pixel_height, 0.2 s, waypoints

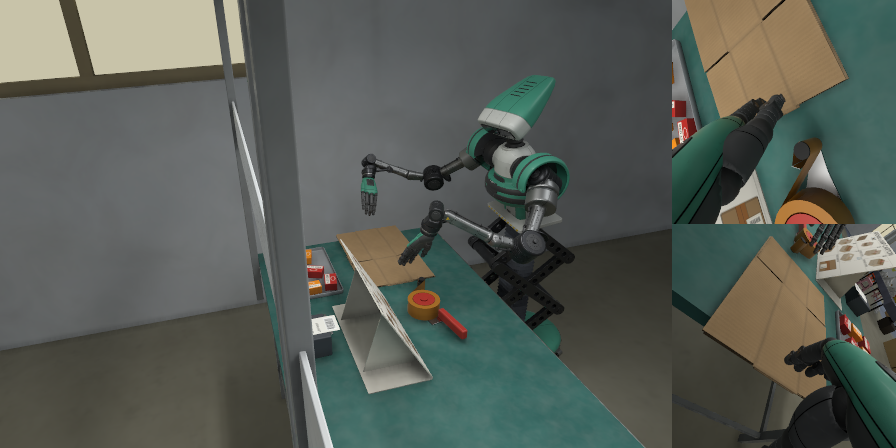R 113 937 2011, -17 98 -9, 12 -7 -99, 96, tips 15 -12 123, 21 106 124, 4 106 125, -13 107 122, -28 104 102. L 270 911 1434, 3 88 -48, 49 -43 -76, 30, tips 55 -104 75, 27 -143 97, 4 -153 102, -18 -145 98, -39 -120 89. Base. Camera 1021, -2 45 89, 100 5 0

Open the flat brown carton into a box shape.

R366213049504497501500t500500500i500500500m500500500r500500500 L425280076493503496501t500500500m500500501r500500500l500500500 B500500500
